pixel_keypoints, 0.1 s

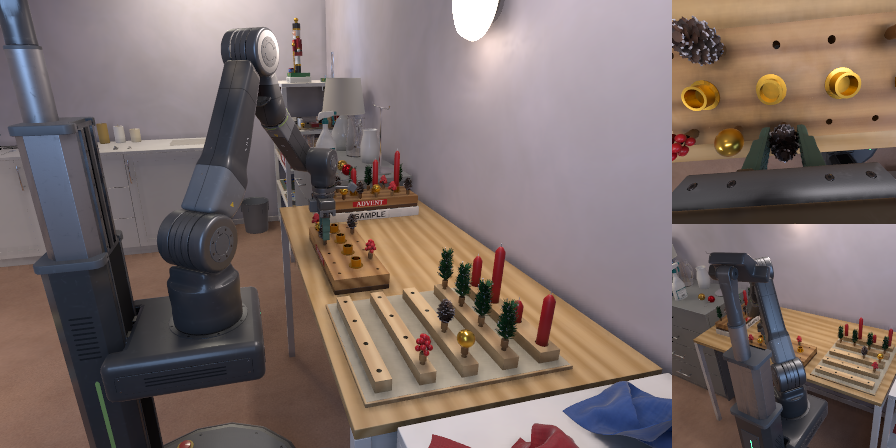R -34 30 1274, 1 94 35, 23 34 -91, 32. Base. Camera 550, -1 -94 -35

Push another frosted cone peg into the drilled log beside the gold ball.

R487457500486508505490519495 B500500500
